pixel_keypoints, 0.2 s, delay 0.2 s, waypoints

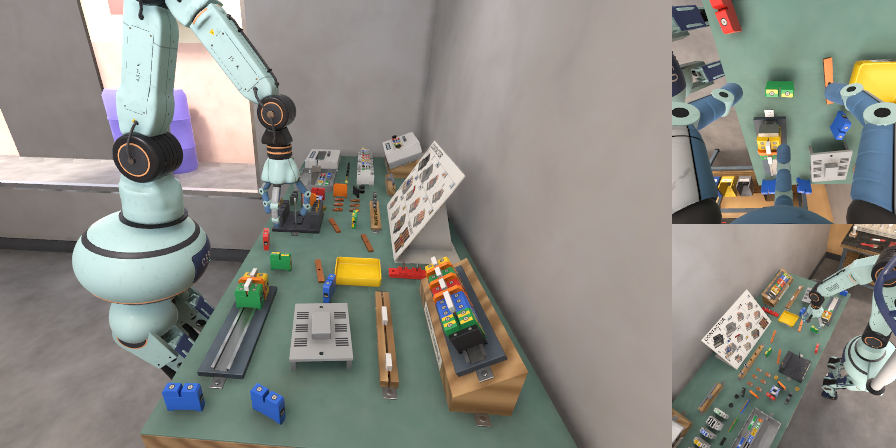R -137 -27 849, -2 90 43, 81 26 -53, 93, tips 0 -55 147, 47 27 147, -48 27 146. Base. Camera 1328, 1 -90 -44

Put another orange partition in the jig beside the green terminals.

R453408559442466551470479562t500500500i500500500m500500500 B500500500
